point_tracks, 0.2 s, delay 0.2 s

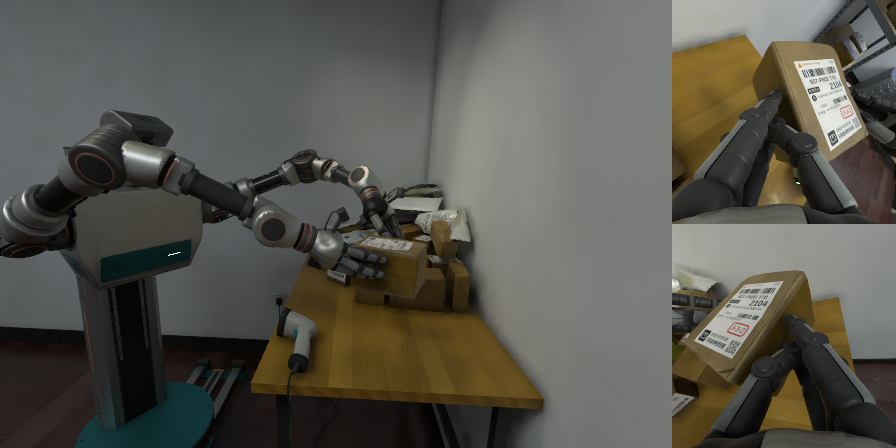R 79 86 740, 89 35 29, 10 47 -88, 0, tips 0 26 136, 23 9 156, 0 33 156, -23 9 156. L 140 50 855, 25 76 -60, -68 -30 -67, 0, tips 0 -25 136, 23 -11 156, 0 -33 156, -23 -11 156. Base. Camera 474, 2 -98 -21
0: (322.0, 243.7, 0.705)
1: (369.9, 259.4, 0.749)
2: (371.7, 264.5, 0.731)
3: (0.000, 0.026, 0.136)
4: (0.023, 0.009, 0.156)
5: (0.000, 0.033, 0.156)
6: (-0.023, 0.009, 0.156)
10: (374.7, 208.1, 0.926)
11: (387.4, 241.7, 0.848)
12: (391.9, 243.7, 0.861)
13: (0.000, -0.025, 0.136)
14: (0.023, -0.011, 0.156)
15: (0.000, -0.033, 0.156)
16: (-0.023, -0.011, 0.156)
base: (0.000, 0.000, 0.000)

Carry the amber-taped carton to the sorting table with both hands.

0: (323.5, 270.6, 0.731)
1: (369.5, 283.6, 0.776)
2: (371.4, 289.2, 0.759)
3: (0.000, 0.032, 0.130)
4: (0.023, -0.004, 0.151)
5: (0.000, 0.019, 0.156)
6: (-0.023, -0.007, 0.150)
10: (373.5, 230.4, 0.944)
11: (385.4, 265.2, 0.865)
12: (389.8, 266.9, 0.878)
13: (0.000, -0.030, 0.131)
14: (0.023, 0.006, 0.151)
15: (0.000, -0.022, 0.155)
16: (-0.023, 0.002, 0.153)
